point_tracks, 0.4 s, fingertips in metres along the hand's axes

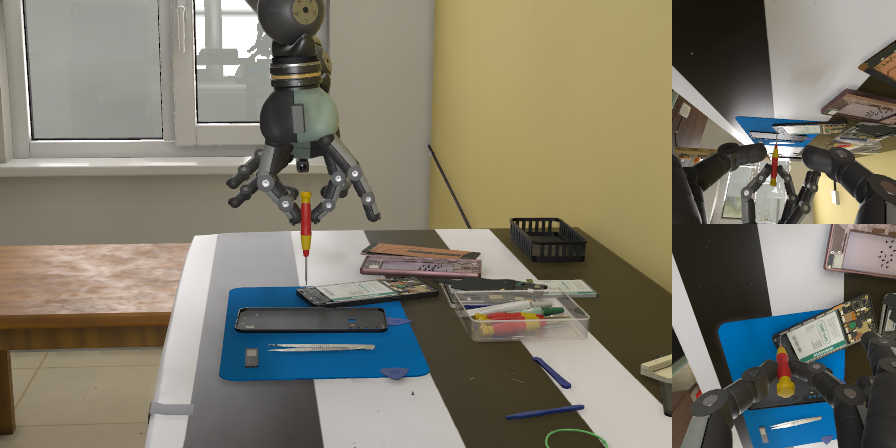R -36 -16 1176, 7 97 23, 100 -7 1, 6, tips 0 -13 144, 23 78 145, 0 10 146, -23 78 145. L -36 -36 1350, 4 84 -54, 100 -1 5, 29, tips 0 25 129, 23 -102 129, 0 -22 131, -23 -103 129. Base. Camera 1051, 0 -97 -22
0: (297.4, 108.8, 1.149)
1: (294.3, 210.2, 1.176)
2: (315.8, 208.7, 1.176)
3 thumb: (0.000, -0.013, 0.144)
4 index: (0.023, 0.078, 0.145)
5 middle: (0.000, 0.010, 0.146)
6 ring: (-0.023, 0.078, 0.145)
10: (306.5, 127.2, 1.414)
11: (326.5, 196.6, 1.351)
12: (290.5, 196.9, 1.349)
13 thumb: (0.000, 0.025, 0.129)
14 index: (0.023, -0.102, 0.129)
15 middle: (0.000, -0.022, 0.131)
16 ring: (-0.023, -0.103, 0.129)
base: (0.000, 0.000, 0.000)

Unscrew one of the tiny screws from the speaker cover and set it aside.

0: (298.2, 106.3, 1.156)
1: (299.5, 206.8, 1.184)
2: (310.0, 208.2, 1.169)
3 thumb: (0.000, 0.005, 0.134)
5 middle: (0.000, -0.019, 0.130)
10: (306.6, 127.0, 1.414)
11: (326.6, 196.5, 1.351)
12: (290.6, 196.8, 1.349)
15 middle: (0.000, -0.022, 0.130)
16 ring: (-0.023, -0.102, 0.130)
